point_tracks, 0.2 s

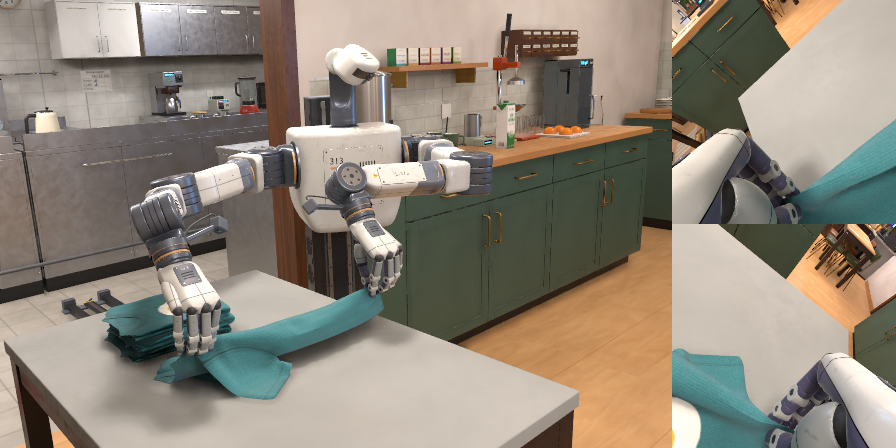R -211 196 1021, 3 96 26, 62 19 -76, 0, tips 15 32 124, 21 46 124, 4 47 125, -12 47 122, -28 49 109. L 75 130 1237, 3 97 26, -58 -19 79, 0, tips 15 -33 123, 21 -47 125, 4 -43 123, -12 -47 121, -28 -49 109. Base. Camera 1313, -4 -97 -24
0: (198.0, 274.2, 0.989)
1: (201.6, 342.1, 1.029)
2: (207.4, 346.3, 1.013)
3: (0.015, 0.032, 0.124)
4: (0.021, 0.046, 0.124)
5: (0.004, 0.047, 0.125)
6: (-0.012, 0.047, 0.122)
7: (-0.028, 0.049, 0.109)
10: (372.0, 230.3, 1.206)
11: (370.0, 287.9, 1.245)
12: (376.4, 290.7, 1.229)
13: (0.015, -0.033, 0.123)
14: (0.021, -0.047, 0.125)
15: (0.004, -0.043, 0.123)
16: (-0.012, -0.047, 0.121)
17: (-0.028, -0.049, 0.109)
base: (0.000, 0.000, 0.000)

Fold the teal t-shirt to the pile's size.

0: (192.2, 261.9, 0.997)
1: (194.9, 329.3, 1.038)
2: (200.5, 333.4, 1.022)
3: (0.021, 0.073, 0.102)
4: (0.017, 0.025, 0.113)
5: (0.006, 0.035, 0.118)
10: (366.8, 220.6, 1.212)
11: (364.4, 277.8, 1.253)
12: (370.6, 280.6, 1.237)
13: (0.020, -0.073, 0.102)
14: (0.018, -0.024, 0.112)
15: (0.005, -0.036, 0.119)
